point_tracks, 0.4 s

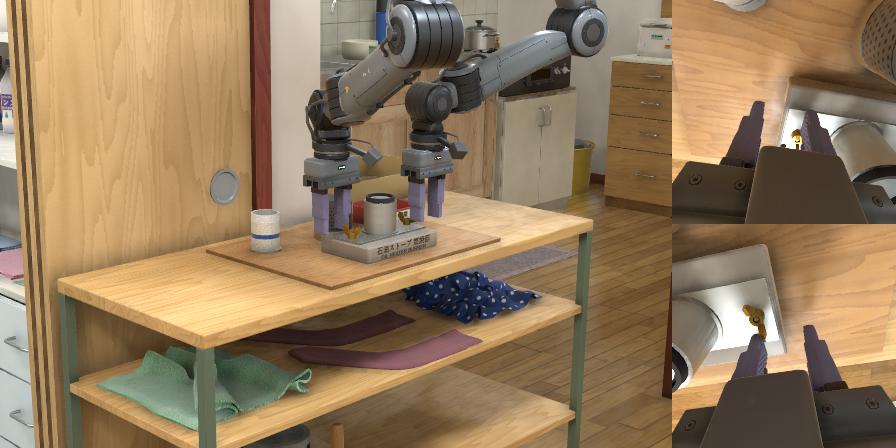R 169 -22 2101, -1 97 24, 71 -17 69, 41. L -8 1 2010, 0 97 24, 71 -16 68, 41. Base. Camera 547, 0 -97 -24
0: (426.6, 148.3, 2.073)
1: (414.3, 214.0, 2.081)
2: (435.4, 208.9, 2.122)
10: (330.7, 157.4, 1.981)
11: (342.5, 220.6, 2.030)
12: (318.4, 226.2, 1.989)
base: (0.000, 0.000, 0.000)

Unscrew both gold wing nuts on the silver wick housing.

0: (423.1, 144.8, 2.109)
1: (411.3, 209.4, 2.118)
2: (431.9, 204.4, 2.159)
10: (332.5, 161.2, 1.944)
11: (344.4, 225.4, 1.993)
12: (320.1, 231.2, 1.952)
